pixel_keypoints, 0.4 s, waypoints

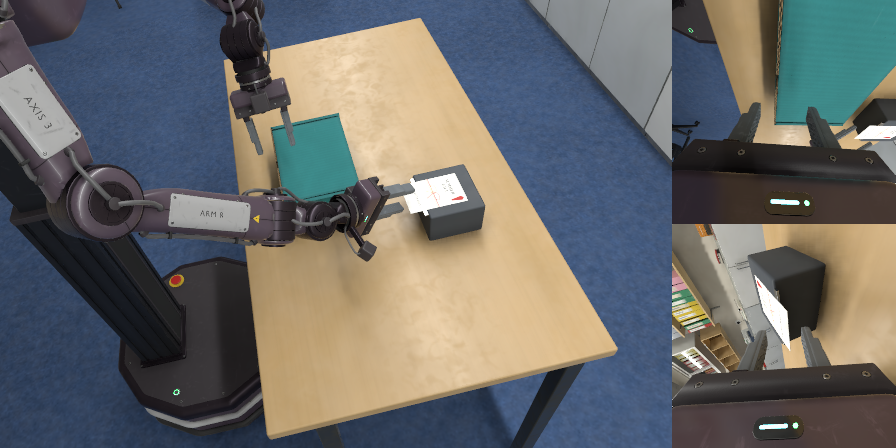R 127 -49 1018, 80 -21 56, -31 66 69, 43. L -125 -165 1077, 25 86 44, 96 -27 -2, 58. Base. Camera 860, -11 -62 -78

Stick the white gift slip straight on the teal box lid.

R526475500576452515571464488 L421294500 B500500500
